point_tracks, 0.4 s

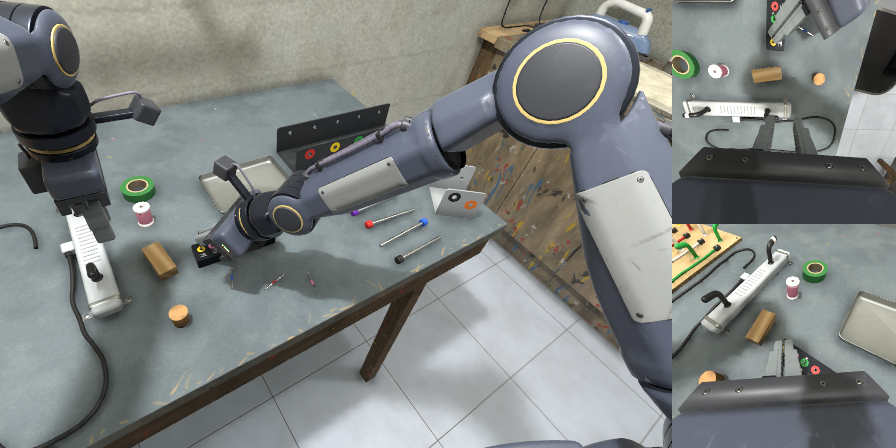R -221 22 623, -78 23 59, 33 -65 68, 2. L -305 -1 478, -13 69 71, 50 67 -55, 26. Camera 554, 14 -68 -72
0: (250.1, 219.5, 0.552)
1: (201.0, 240.4, 0.615)
2: (208.5, 231.4, 0.631)
10: (64.4, 145.1, 0.393)
11: (103.3, 234.6, 0.466)
12: (97.9, 210.9, 0.491)

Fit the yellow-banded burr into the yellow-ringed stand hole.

0: (249.2, 221.0, 0.556)
1: (200.9, 241.1, 0.620)
2: (207.6, 233.1, 0.634)
10: (64.6, 145.0, 0.393)
11: (103.4, 234.6, 0.466)
12: (98.0, 210.9, 0.491)
